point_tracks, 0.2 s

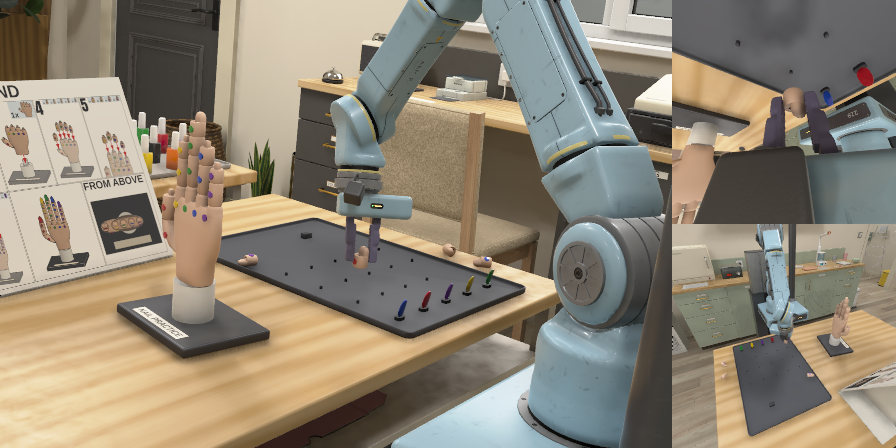R 26 42 1317, -6 100 1, 99 6 14, 21. Base. Camera 466, 10 -96 -27
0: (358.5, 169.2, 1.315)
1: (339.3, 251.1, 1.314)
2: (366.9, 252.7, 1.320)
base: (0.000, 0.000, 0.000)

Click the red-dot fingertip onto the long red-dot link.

0: (331.5, 142.1, 1.287)
1: (319.4, 226.2, 1.287)
2: (333.3, 227.0, 1.291)
